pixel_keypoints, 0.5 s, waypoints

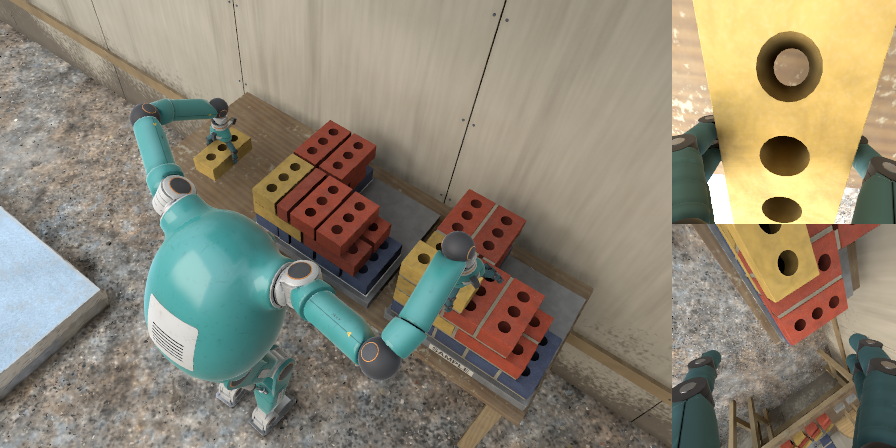R 348 173 1426, 33 52 79, 84 -54 1, 126, tips 0 -75 146, 12 74 147, -12 74 147. L -438 -278 2173, -9 56 82, 80 53 -28, 96, tips 0 60 146, 12 -53 147, -12 -53 147. Base. Camera 1704, 4 -59 -80

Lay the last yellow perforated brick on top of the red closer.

R628569500611624500658577500 L381316433394361437372343435t500461497i500531497m500532497 B500500500
